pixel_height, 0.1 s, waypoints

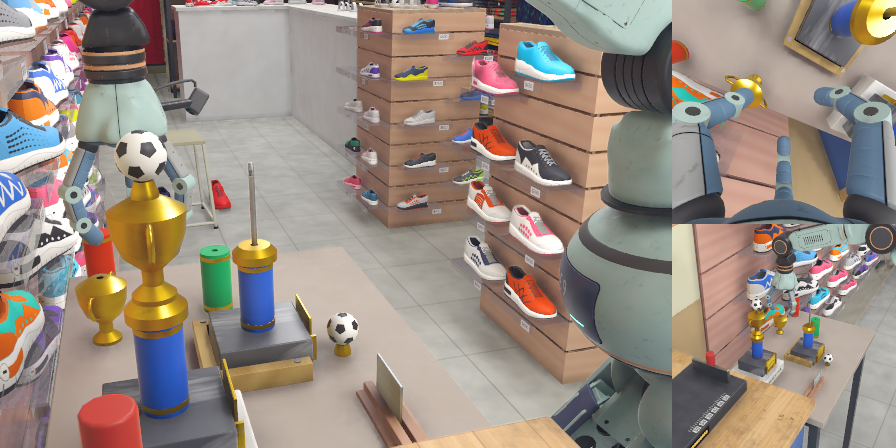R -214 246 702, 1 100 1, 23 1 -97, 72, tips 0 -44 146, 38 22 146, -38 22 146. Base. Camera 409, 0 34 94, 100 0 0

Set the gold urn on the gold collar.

R113245121499477501501i500500500m499501500 B500500500
